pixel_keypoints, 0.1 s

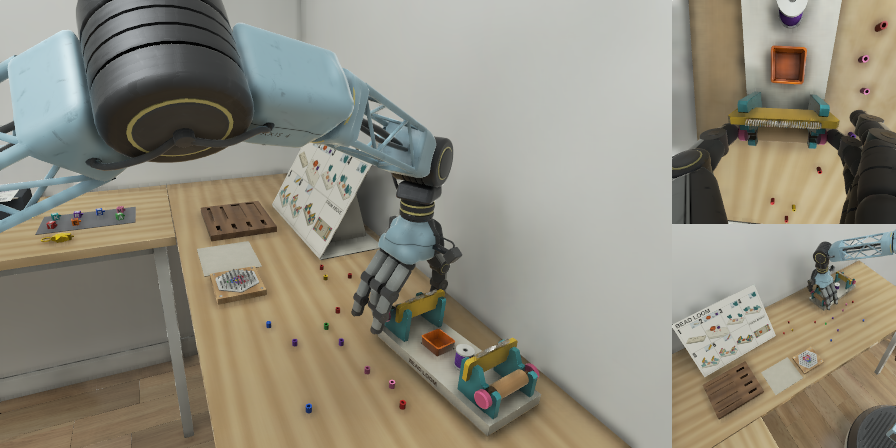R 138 146 822, -2 92 40, -85 20 -48, 119, tips 0 -74 176, 30 95 176, 0 68 178, -30 95 176. Base. Camera 529, 2 -92 -40

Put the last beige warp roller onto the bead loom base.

R576527499600595503538629495t500492501i500513493m500508501r500515492 B500500500
